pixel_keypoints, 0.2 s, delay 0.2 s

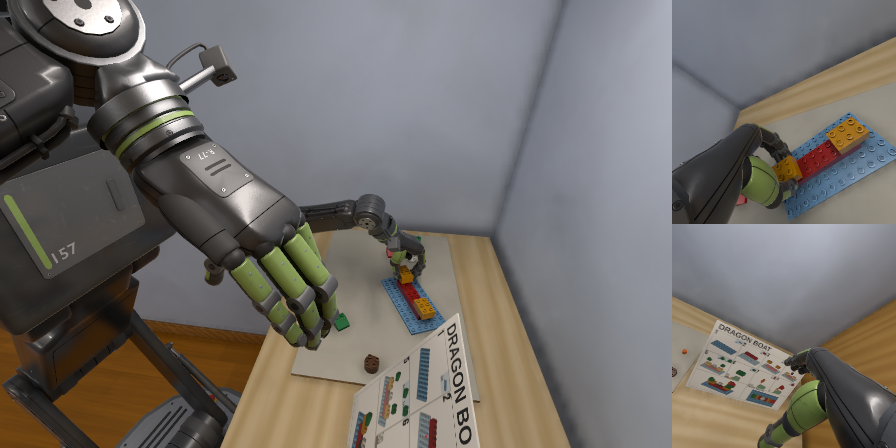R -62 61 297, 1 84 54, 91 22 -35, 96, tips 15 -12 123, 21 106 124, 4 106 125, -13 107 122, -28 104 102. L 183 131 875, 1 85 53, -97 14 -21, 26, tips 15 -26 124, 24 -67 125, 6 -67 125, -10 -42 56, -22 -42 51. Base. Camera 648, -1 -84 -54

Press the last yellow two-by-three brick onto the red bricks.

R411413500379574500488631500 L573518502563576503574573500t502470489i498516495m499516494r500501501l501500500 B500500500
